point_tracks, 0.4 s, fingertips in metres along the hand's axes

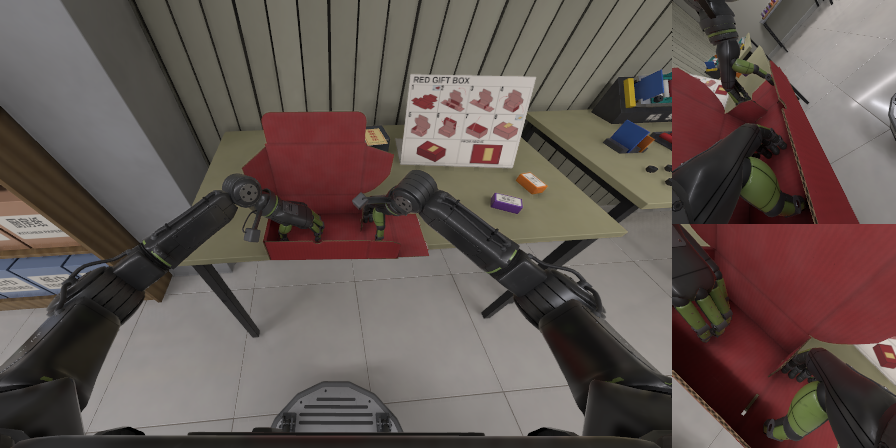R 101 13 667, -6 74 67, -22 -67 71, 70, tips 15 4 125, 21 90 125, 4 89 125, -12 90 122, -28 92 108. L -96 39 676, -1 57 82, -99 11 -9, 70, tips 15 -4 125, 21 -89 125, 4 -89 125, -12 -89 122, -28 -91 108. Base. Head 0 49. Camera 1331, 0 -66 -75
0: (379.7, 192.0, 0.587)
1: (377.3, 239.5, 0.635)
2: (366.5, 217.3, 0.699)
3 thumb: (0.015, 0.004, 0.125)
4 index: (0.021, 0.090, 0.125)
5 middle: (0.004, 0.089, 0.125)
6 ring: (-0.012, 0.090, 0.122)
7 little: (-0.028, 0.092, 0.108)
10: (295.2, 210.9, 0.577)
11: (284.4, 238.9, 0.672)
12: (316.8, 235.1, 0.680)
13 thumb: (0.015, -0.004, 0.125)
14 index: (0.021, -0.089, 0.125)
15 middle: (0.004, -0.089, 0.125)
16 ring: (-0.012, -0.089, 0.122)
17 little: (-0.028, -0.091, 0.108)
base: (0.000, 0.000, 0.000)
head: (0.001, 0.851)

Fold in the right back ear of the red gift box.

0: (353.1, 187.2, 0.596)
1: (357.6, 233.6, 0.647)
2: (347.2, 212.8, 0.710)
4 index: (0.021, 0.089, 0.126)
7 little: (-0.028, 0.093, 0.108)
10: (295.3, 214.2, 0.585)
11: (286.9, 241.3, 0.680)
12: (313.7, 238.4, 0.687)
13 thumb: (0.013, -0.009, 0.125)
14 index: (0.021, -0.088, 0.126)
15 middle: (0.004, -0.089, 0.126)
17 little: (-0.028, -0.091, 0.109)
head: (0.003, 0.851)
